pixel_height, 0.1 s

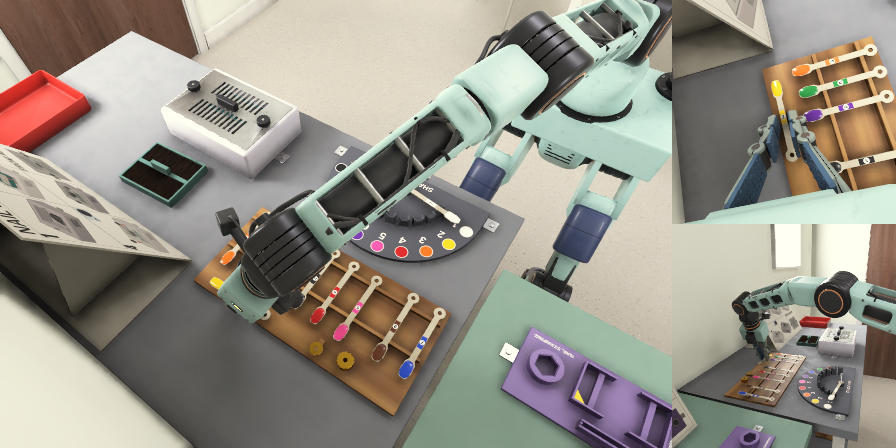R -163 635 307, -37 89 26, 57 0 82, 16. Base. Camera 667, -2 82 57, 100 3 0

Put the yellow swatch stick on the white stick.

R242296032499500499484 B500500500
